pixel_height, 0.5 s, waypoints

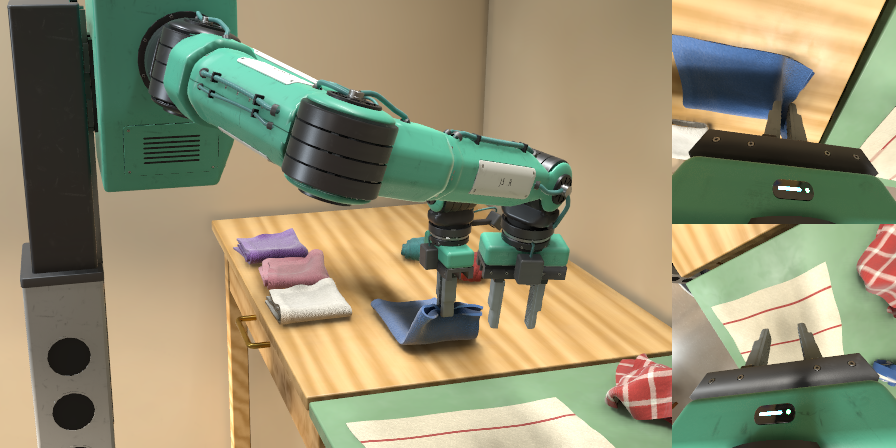R 242 526 1253, -6 99 16, 99 5 9, 40. L 184 628 1542, -2 100 5, 26 5 -96, 9. Base. Camera 846, 0 30 95, 100 0 0

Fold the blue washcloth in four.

R511317321 L439286244491500499498 B500500500
